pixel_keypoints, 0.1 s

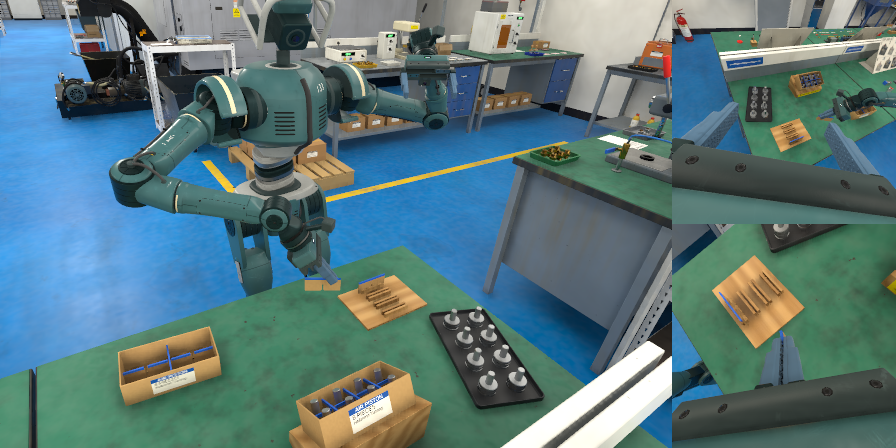R -11 125 977, 55 71 44, 5 50 -86, 2. L 238 -333 1060, -2 85 -52, -100 -1 1, 110. Base. Camera 726, 4 -86 -51

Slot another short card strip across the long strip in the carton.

R443532479475586470475592476 L588257500
